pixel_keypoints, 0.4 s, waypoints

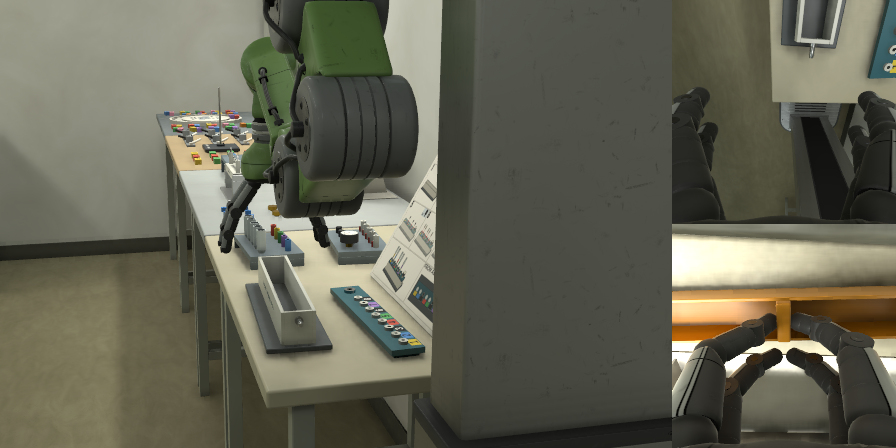R 359 105 1649, 0 97 23, 30 22 -93, 8, tips 18 -12 147, 18 13 147, -18 9 145, -18 -9 145. L -94 22 1297, 0 97 23, 97 -5 22, 126, tips 18 74 147, 18 -74 147, -18 -74 147, -18 74 147. Base. Camera 1384, 0 -97 -23

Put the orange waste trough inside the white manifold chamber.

R688485499682574497687578502t500522488i500469482m500473485r500527485 L436404500484517500389525500 B500500500
